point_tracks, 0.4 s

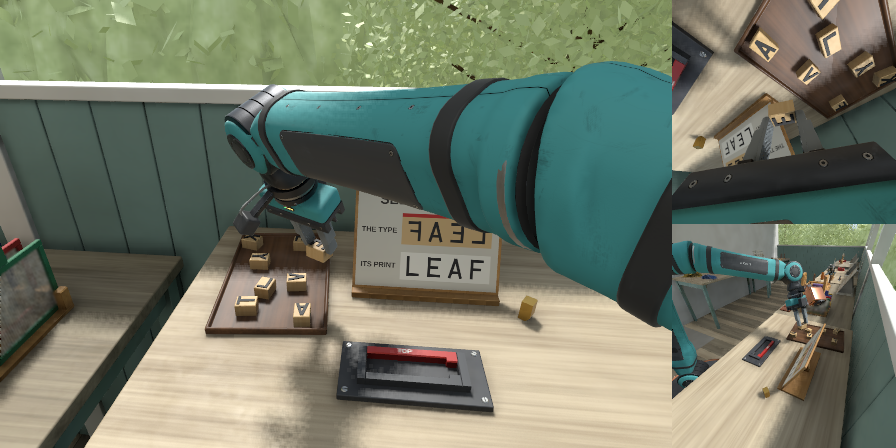R -27 27 686, 24 62 75, -82 -28 49, 33. Camera 475, 0 -88 -48
0: (294.8, 188.3, 0.596)
1: (331.7, 245.2, 0.673)
2: (304.8, 235.1, 0.699)

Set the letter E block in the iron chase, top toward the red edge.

0: (309.4, 211.5, 0.538)
1: (352.8, 284.5, 0.586)
2: (342.0, 267.4, 0.622)
